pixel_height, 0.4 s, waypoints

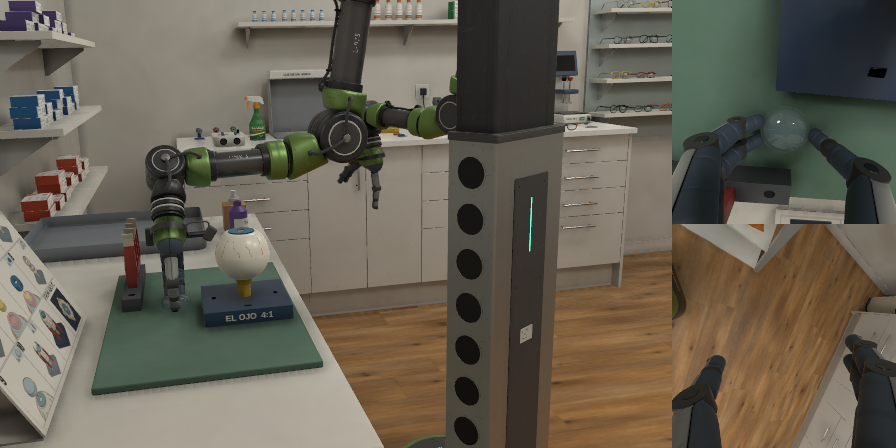R 60 389 2045, -29 91 31, -62 -42 66, 126, tips 0 -75 146, 12 74 147, -12 74 147. L -309 419 1211, 0 100 1, 22 1 -98, 47, tips 0 35 146, 12 -29 147, -12 -29 147. Base. Camera 448, -1 23 97, 100 2 0

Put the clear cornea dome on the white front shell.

R358190059i500500500m500500500 L176259098500500500485t500493499i500505499m500504499 B500500500
